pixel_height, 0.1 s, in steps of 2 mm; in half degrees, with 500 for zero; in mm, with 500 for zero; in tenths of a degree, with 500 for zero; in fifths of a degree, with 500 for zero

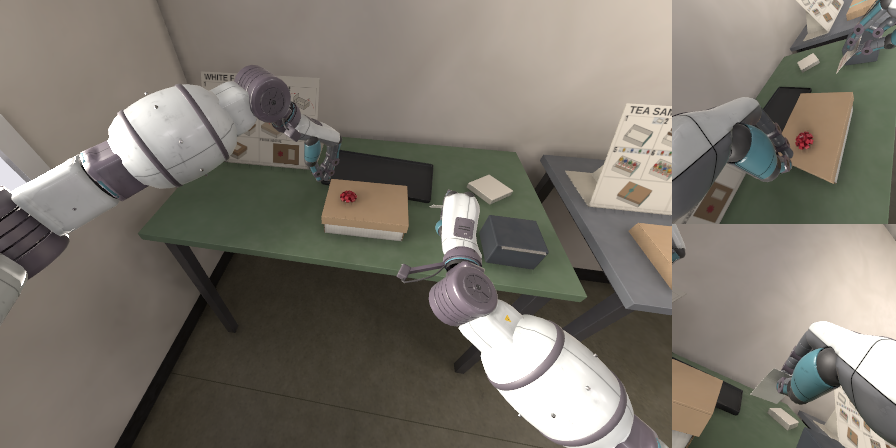R 264 453 475, 22 55 80, 19 -83 52, 0, tips 22 53 152, 25 70 154, 9 56 79. L -35 433 582, -1 100 0, -79 -1 -62, 0, tips 21 -50 153, 30 -65 154, 6 -63 153. Base. Head 0 47. Camera 1385, 0 73 68, 100 0 0

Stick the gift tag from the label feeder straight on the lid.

R424196467500500501500t501504499i500496498m500500501 L339167478501526499501t501498500i500503499m500500500 B500500500
